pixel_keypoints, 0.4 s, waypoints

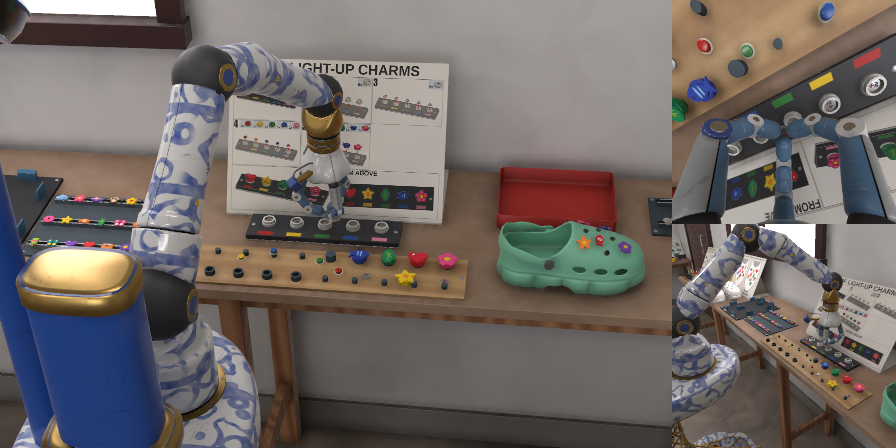R -16 -18 2088, 3 82 57, -39 -52 76, 10, tips 0 -13 132, 12 6 132, -11 6 132. Base. Camera 1236, -4 -81 -58

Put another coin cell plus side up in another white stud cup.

R485399504488484506484476502t500502499i495498497m504498497
